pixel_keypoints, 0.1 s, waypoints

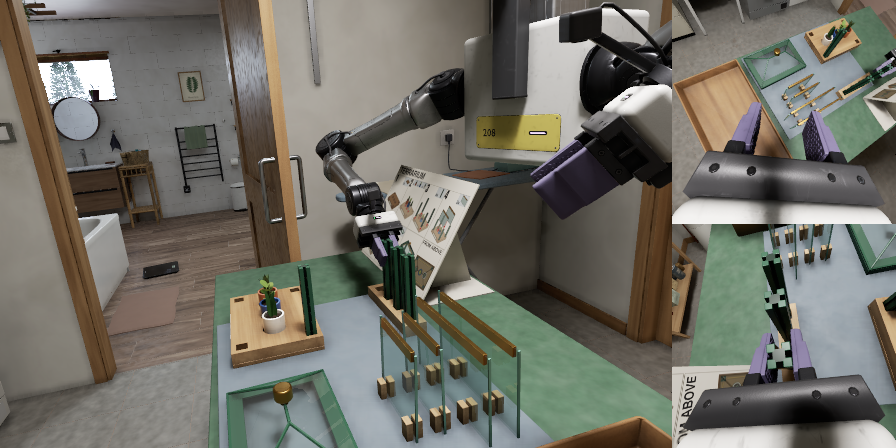R 113 68 890, 27 74 -62, -96 15 -24, 19. L 204 -34 388, -65 60 47, 38 -27 88, 53. Camera 450, -9 -96 -26

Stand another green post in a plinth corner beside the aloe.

R533478497556538494547541499 L848301505712434502720457501
